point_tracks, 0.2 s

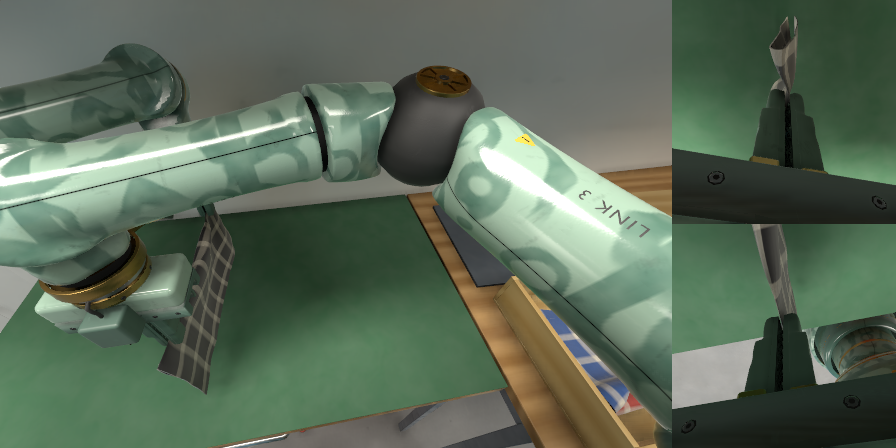R -203 134 326, -1 71 71, 99 -11 12, 2. L -238 -30 485, -1 70 72, 98 -12 13, 2. Base. Head -10 46. Camera 492, 0 -69 -72
0: (112.9, 277.3, 0.241)
1: (160.3, 333.6, 0.325)
2: (179.4, 330.6, 0.327)
10: (177.8, 147.7, 0.399)
11: (211.3, 206.2, 0.486)
12: (198.7, 207.5, 0.483)
base: (0.000, 0.000, 0.000)
head: (-0.176, 0.802)

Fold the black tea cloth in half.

0: (110.9, 277.9, 0.241)
1: (160.1, 333.8, 0.325)
2: (177.4, 331.1, 0.327)
10: (176.8, 147.8, 0.399)
11: (210.1, 206.3, 0.486)
12: (198.6, 207.6, 0.483)
base: (-0.001, -0.007, 0.000)
